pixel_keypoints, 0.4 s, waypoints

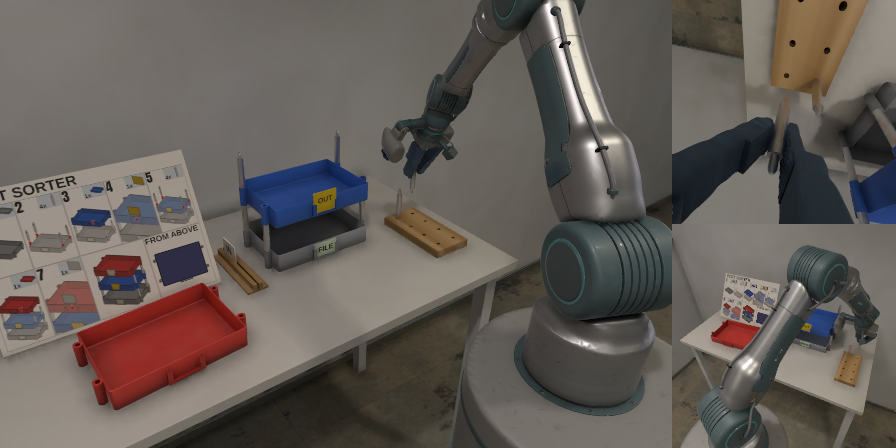R 189 -135 1329, -21 58 79, -88 24 -41, 12. Camera 1465, 0 -87 -49

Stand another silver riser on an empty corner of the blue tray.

R576318445563374447557376450
